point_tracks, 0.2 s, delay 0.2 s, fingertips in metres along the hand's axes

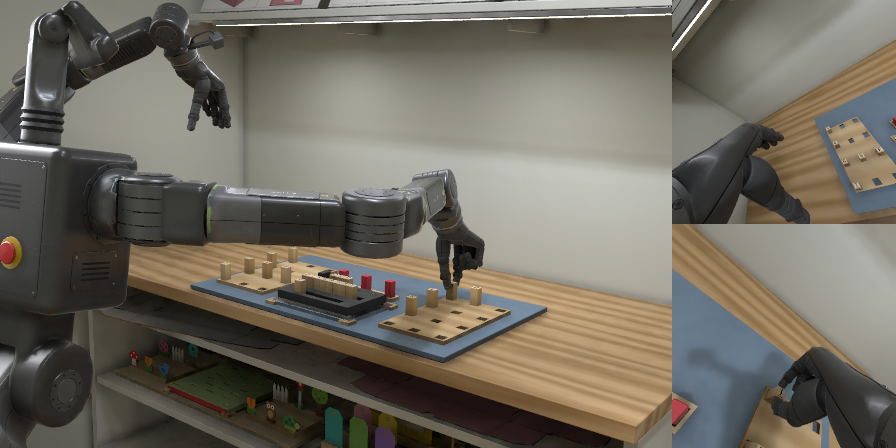R 231 113 1568, -2 98 19, 64 -13 76, 7, tips 15 30 124, 15 62 126, 6 43 74, -10 40 66, -21 40 59. L -268 -211 1667, -2 98 19, -47 16 -87, 96, tips 15 12 123, 21 -106 124, 4 -106 125, -13 -107 122, -28 -104 102. Base. Camera 466, 2 -98 -19
0: (454.5, 220.4, 1.545)
1: (447.7, 281.1, 1.557)
2: (454.9, 278.5, 1.578)
3 thumb: (0.015, 0.030, 0.124)
4 index: (0.015, 0.062, 0.126)
5 middle: (0.006, 0.043, 0.074)
6 ring: (-0.010, 0.040, 0.066)
7 little: (-0.021, 0.040, 0.059)
10: (207.5, 64.9, 1.644)
11: (190.5, 124.3, 1.617)
12: (224.3, 121.6, 1.717)
13 thumb: (0.015, 0.012, 0.123)
14 index: (0.021, -0.106, 0.124)
15 middle: (0.004, -0.106, 0.125)
16 ring: (-0.013, -0.107, 0.122)
17 little: (-0.028, -0.104, 0.102)
base: (0.000, 0.000, 0.000)

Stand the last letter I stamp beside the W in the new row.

0: (454.7, 218.8, 1.543)
1: (448.8, 279.1, 1.559)
2: (454.1, 277.2, 1.574)
3 thumb: (0.016, 0.038, 0.123)
4 index: (0.017, 0.052, 0.124)
5 middle: (0.006, 0.043, 0.072)
6 ring: (-0.010, 0.040, 0.065)
7 little: (-0.022, 0.040, 0.058)
10: (207.4, 64.9, 1.644)
11: (190.4, 124.2, 1.617)
12: (224.2, 121.5, 1.717)
